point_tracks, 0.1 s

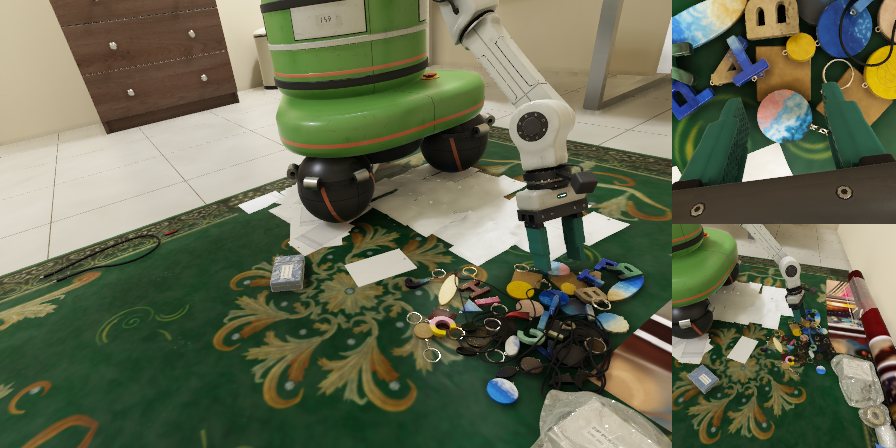R 375 57 642, 22 97 14, -95 24 -19, 56. Camera 448, -13 -86 -49
0: (547.8, 186.9, 0.626)
1: (576.6, 250.9, 0.650)
2: (538.8, 262.6, 0.635)

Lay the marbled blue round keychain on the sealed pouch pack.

0: (547.6, 189.7, 0.628)
1: (576.4, 253.4, 0.652)
2: (538.7, 265.2, 0.637)
